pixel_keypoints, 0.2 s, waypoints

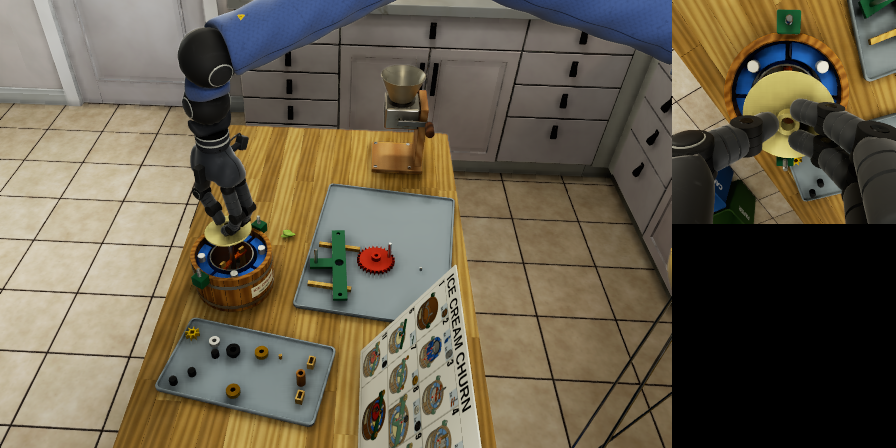R -218 -8 1149, -1 74 67, 81 39 -43, 9, tips 0 -16 175, 15 15 177, -15 15 177. Base. Camera 947, 1 -74 -67

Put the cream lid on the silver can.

R388427499387493501394500505t500511495i500491497m500493497 B500500500
